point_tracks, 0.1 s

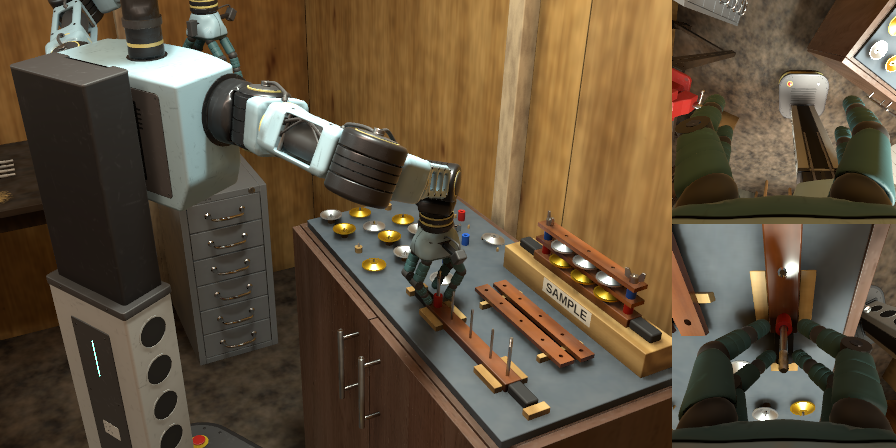R 178 120 1381, 2 88 48, -92 21 -34, 26, tips 19 -21 131, 19 21 131, -19 17 131, -19 -17 131. L -275 -332 1659, 2 88 48, 81 27 -52, 112, tips 19 66 131, 19 -66 131, -19 -66 131, -19 66 131. Base. Camera 831, -2 -88 -48
0: (434.7, 231.6, 1.324)
1: (442.8, 285.9, 1.389)
2: (421.1, 291.9, 1.373)
3: (0.019, -0.021, 0.131)
4: (0.019, 0.021, 0.131)
5: (-0.019, 0.017, 0.131)
6: (-0.019, -0.017, 0.131)
10: (204.1, 17.0, 1.602)
11: (231.9, 77.0, 1.625)
12: (188.6, 67.3, 1.694)
13: (0.019, 0.066, 0.131)
14: (0.019, -0.066, 0.131)
15: (-0.019, -0.066, 0.131)
16: (-0.019, 0.066, 0.131)
base: (0.000, 0.000, 0.000)

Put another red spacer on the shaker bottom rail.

0: (434.8, 229.2, 1.322)
1: (442.6, 283.8, 1.386)
2: (421.7, 289.5, 1.371)
3: (0.019, -0.020, 0.131)
5: (-0.019, 0.019, 0.131)
6: (-0.019, -0.019, 0.131)
10: (204.0, 17.0, 1.602)
11: (231.8, 77.0, 1.625)
12: (188.6, 67.3, 1.694)
